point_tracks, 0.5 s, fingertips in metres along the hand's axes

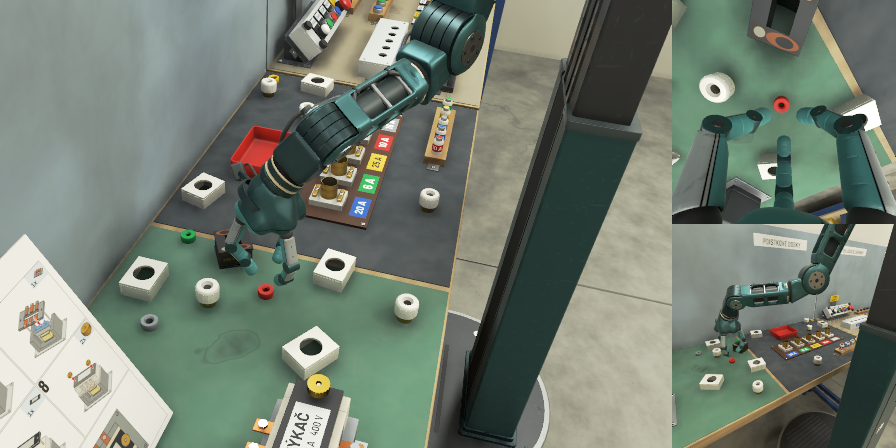R -100 63 1007, -7 78 62, 99 -1 13, 36, tips 0 -27 152, 23 13 152, -23 13 152. Base. Camera 749, 8 -78 -62
0: (270.0, 201.6, 0.932)
1: (250.3, 265.3, 1.003)
2: (287.7, 264.5, 1.011)
3 thumb: (0.000, -0.027, 0.152)
4 index: (0.023, 0.013, 0.152)
5 middle: (-0.023, 0.013, 0.152)
base: (0.000, 0.000, 0.000)

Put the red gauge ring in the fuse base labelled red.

0: (266.4, 210.4, 0.943)
1: (247.2, 272.7, 1.014)
2: (284.3, 271.8, 1.022)
3 thumb: (0.000, -0.026, 0.152)
